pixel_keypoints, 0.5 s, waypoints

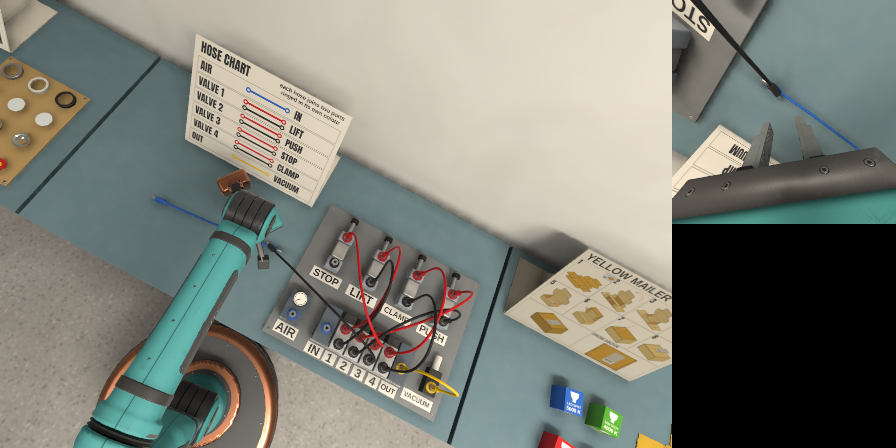R -190 22 879, -12 16 98, -88 44 -18, 33. Base. Camera 961, 17 -30 -94

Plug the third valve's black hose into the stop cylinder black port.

R420492522433498519415512519 B500500500
